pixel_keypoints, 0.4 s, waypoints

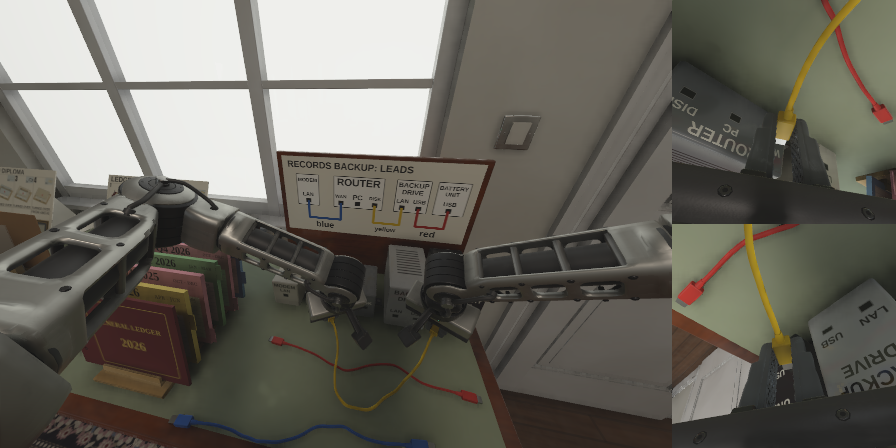R 211 218 473, 24 67 70, -76 -33 57, 15. L -13 212 526, -13 59 80, -95 16 -27, 15. Base. Camera 524, 0 -87 -50

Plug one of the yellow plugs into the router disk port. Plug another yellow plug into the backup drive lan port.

R614616484606650513596645486 L519615477510638494519638477 B500500500
